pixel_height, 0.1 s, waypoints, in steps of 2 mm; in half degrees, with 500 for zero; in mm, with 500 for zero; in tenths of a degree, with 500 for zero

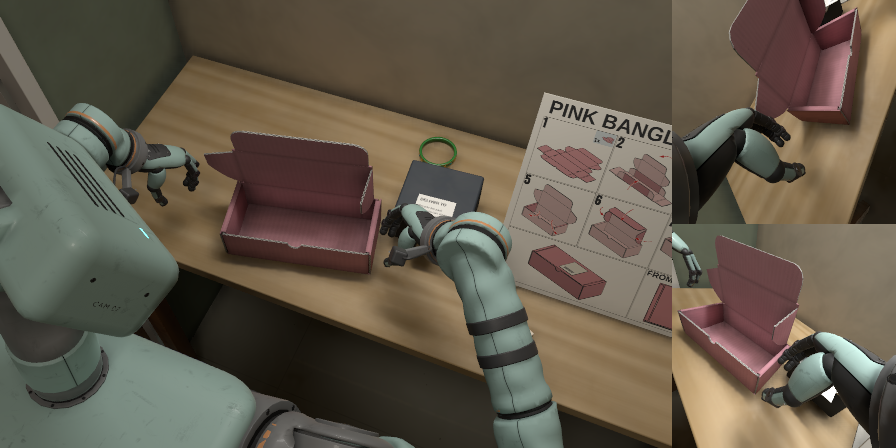R 37 862 534, -48 88 2, -1 -3 100, 39, tips 13 13 105, 18 65 105, 3 65 105. L -292 861 641, -7 100 -6, -74 -9 -67, 36, tips 13 -15 105, 17 -64 106, 4 -64 105. Base. Camera 1743, -4 83 55, 100 5 0

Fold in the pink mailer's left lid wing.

R355244439500492467501t500499500i500500500m500500500 L175190441500500500499t500499499i500501500m500500500 B500500500
